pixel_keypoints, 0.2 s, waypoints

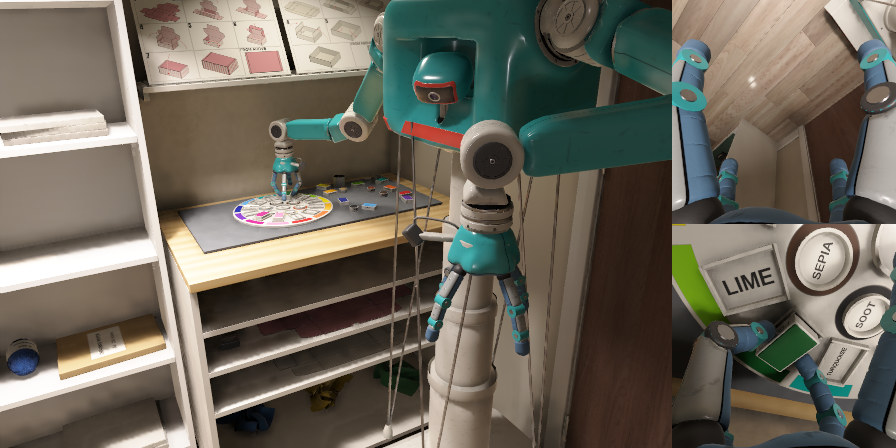R -164 -107 1763, 4 93 35, -100 3 4, 27, tips 0 -19 123, 90 0 113, 0 22 123, -90 0 114. L 184 120 665, 4 94 35, -44 -30 85, 126, tips 0 73 123, 73 0 123, 0 -73 123, -73 0 123. Base. Camera 550, -4 -94 -35

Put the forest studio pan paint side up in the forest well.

R448396498459447498442448498t500493500i501500499m500505500r499500500 L647508500 B500500500
